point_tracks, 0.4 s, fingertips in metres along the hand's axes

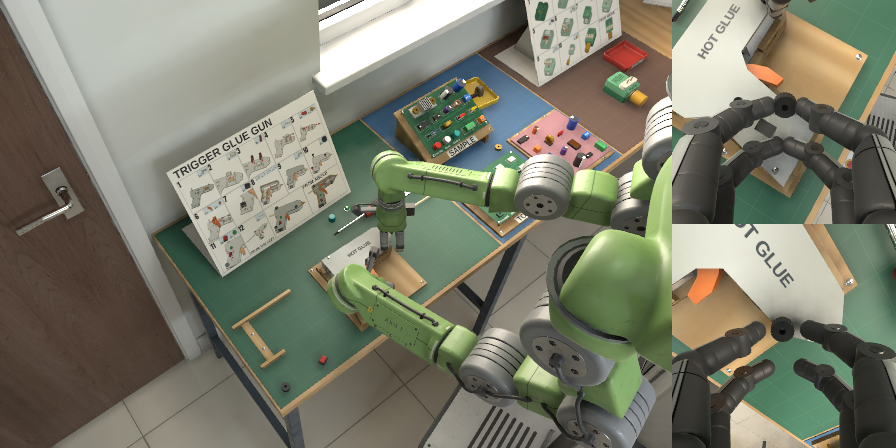R 135 38 1444, 8 58 81, 0 -81 58, 27, tips 18 -22 147, 18 21 147, -18 16 145, -18 -16 145. L 82 147 1365, 21 10 97, 92 32 -23, 14, tips 18 15 146, 18 -14 146, -18 -6 142, -18 6 142. Base. Camera 2009, 0 -58 -81
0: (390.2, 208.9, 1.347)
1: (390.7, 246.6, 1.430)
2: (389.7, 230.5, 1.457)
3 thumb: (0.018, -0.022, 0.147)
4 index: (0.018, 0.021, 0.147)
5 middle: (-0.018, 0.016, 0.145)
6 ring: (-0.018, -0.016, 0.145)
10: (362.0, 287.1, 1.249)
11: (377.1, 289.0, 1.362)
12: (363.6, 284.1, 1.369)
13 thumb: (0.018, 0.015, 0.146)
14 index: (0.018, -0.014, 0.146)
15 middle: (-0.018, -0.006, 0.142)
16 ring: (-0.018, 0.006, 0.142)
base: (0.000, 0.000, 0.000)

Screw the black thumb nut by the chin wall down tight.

0: (388.2, 206.8, 1.351)
1: (395.3, 238.8, 1.444)
2: (378.4, 229.5, 1.461)
4 index: (0.018, 0.023, 0.146)
5 middle: (-0.018, 0.022, 0.146)
6 ring: (-0.018, -0.022, 0.146)
10: (362.3, 288.0, 1.251)
11: (374.9, 288.9, 1.365)
12: (366.8, 285.9, 1.370)
13 thumb: (0.018, 0.005, 0.142)
14 index: (0.017, -0.001, 0.141)
15 middle: (-0.018, -0.002, 0.141)
16 ring: (-0.018, 0.001, 0.141)
